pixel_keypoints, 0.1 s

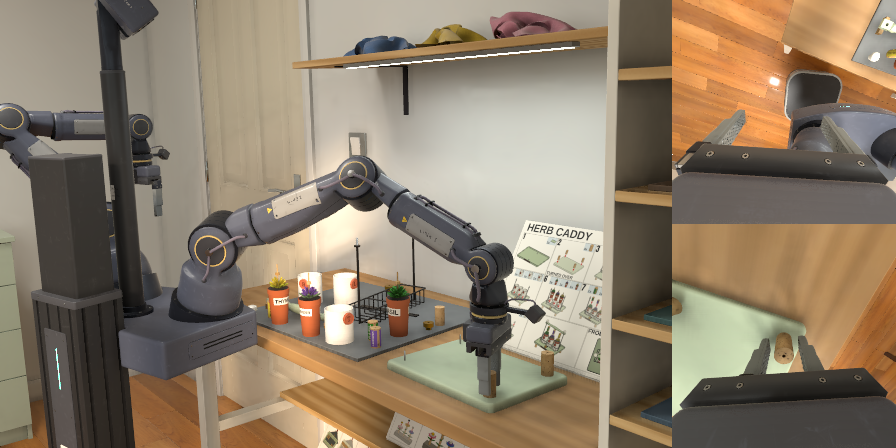R 280 291 1340, 4 99 17, -52 16 -84, 40. L -518 -37 1978, 4 99 17, 78 8 -62, 110. Base. Camera 564, -4 -99 -17

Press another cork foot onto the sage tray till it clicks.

R651625497 L305412500 B500500500
